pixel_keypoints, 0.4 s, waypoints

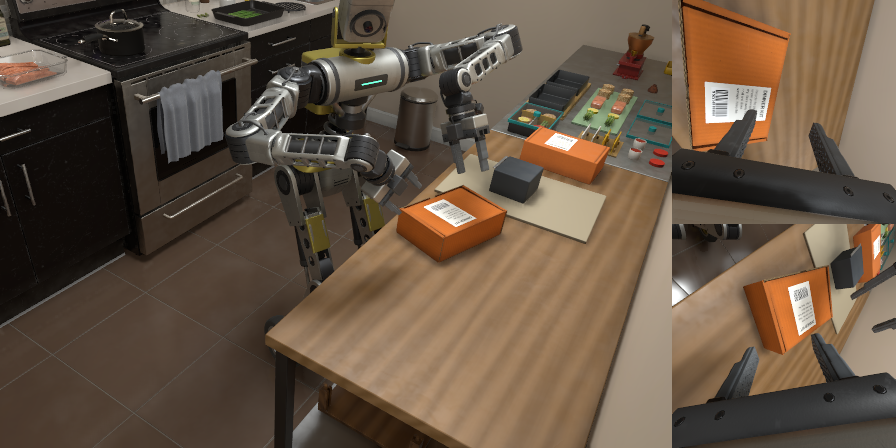R 161 -63 1305, 52 38 76, 61 -79 -2, 66. L 334 -139 1382, 24 96 16, 55 0 -83, 66. Base. Camera 1684, 7 -83 -56

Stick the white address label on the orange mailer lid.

R545422499556479500579435500 L625343500648413500621417500 B500500500
